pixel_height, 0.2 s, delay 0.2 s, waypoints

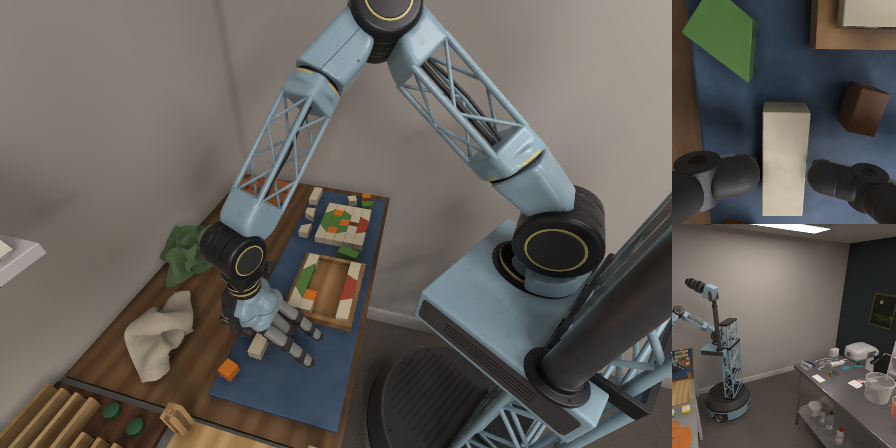R -148 651 359, 4 100 -1, 96 -4 -27, 30, tips 0 -28 158, 30 124 157, 0 25 160, -30 125 156. Camera 687, 2 65 76, 100 -3 0

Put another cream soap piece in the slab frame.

R261336036500500500490t500503500i500500500m500495500r500499501
